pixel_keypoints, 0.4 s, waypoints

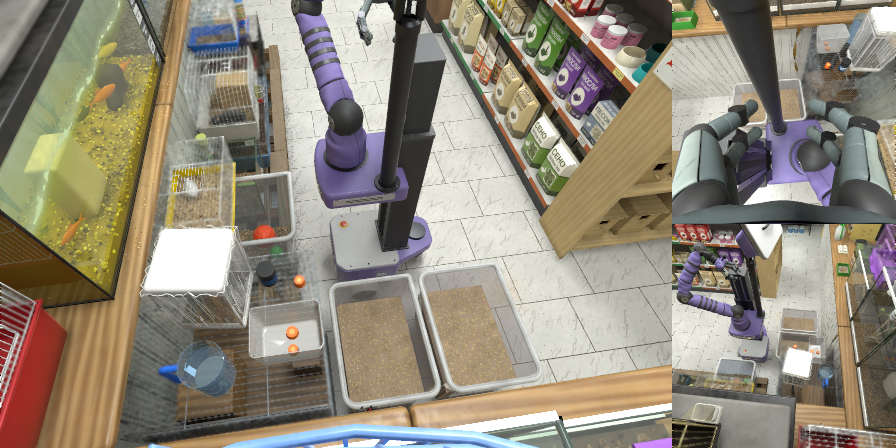R 120 -484 966, 7 99 14, -100 8 -1, 55, tips 18 -36 146, 18 35 147, -18 35 147, -18 -36 147. Camera 1828, -2 -56 -83

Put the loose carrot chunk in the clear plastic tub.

R506161484527233480494237479t500500501i500500500m500500500r500500500
